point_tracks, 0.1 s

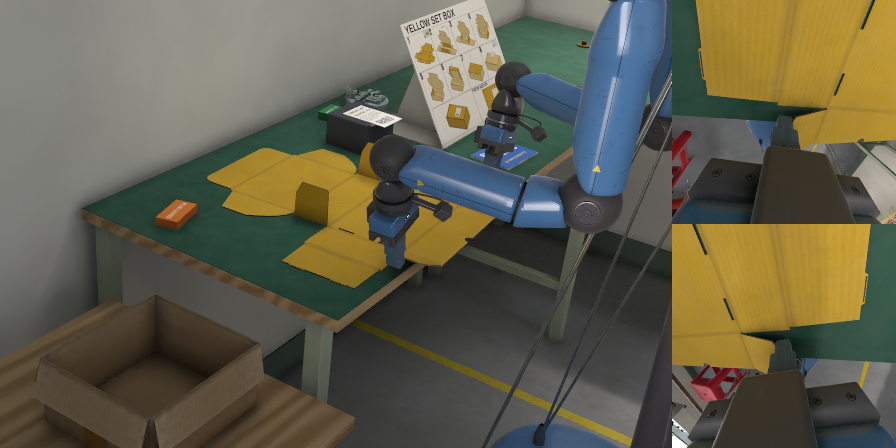R 316 -85 2048, -21 95 24, 48 -11 87, 0. L 105 62 1728, 6 76 65, 52 -58 63, 0. Base. Camera 870, 8 -89 -46
0: (499.9, 127.2, 2.019)
1: (483.7, 183.0, 2.039)
2: (487.0, 182.2, 2.056)
10: (392.8, 206.0, 1.650)
11: (397.0, 254.7, 1.734)
12: (391.6, 261.5, 1.722)
base: (0.000, 0.000, 0.000)

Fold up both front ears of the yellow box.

0: (500.8, 122.9, 2.015)
1: (482.5, 178.4, 2.024)
2: (485.6, 178.7, 2.042)
10: (393.0, 201.4, 1.645)
11: (400.8, 245.3, 1.737)
12: (395.5, 252.9, 1.725)
